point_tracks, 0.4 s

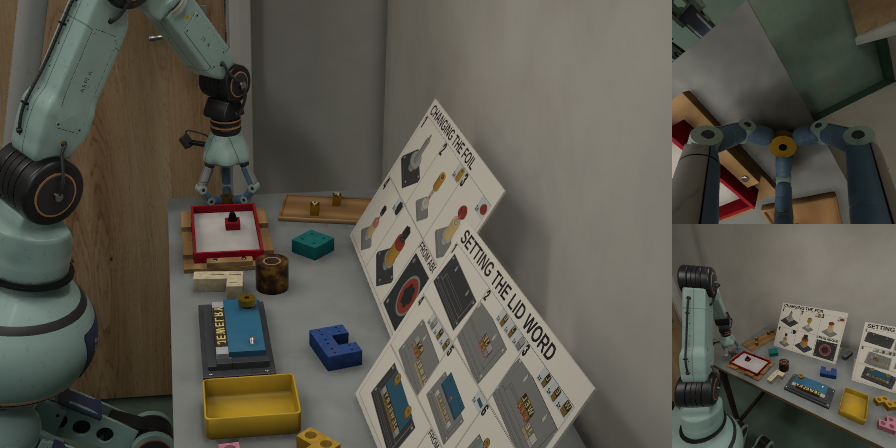R -214 -43 2218, -2 91 42, 79 -25 56, 23, tips 0 -21 132, 17 10 132, -16 9 131. Base. Camera 901, 1 -91 -42
0: (225.3, 144.6, 2.167)
1: (217.5, 203.9, 2.206)
2: (235.9, 198.7, 2.230)
3: (0.000, -0.021, 0.132)
4: (0.017, 0.010, 0.132)
5: (-0.016, 0.009, 0.131)
base: (0.000, 0.000, 0.000)

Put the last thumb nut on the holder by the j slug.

0: (225.2, 143.2, 2.166)
1: (220.6, 201.6, 2.209)
2: (232.7, 198.3, 2.225)
3: (0.000, -0.016, 0.130)
4: (0.009, 0.006, 0.128)
5: (-0.010, 0.006, 0.128)
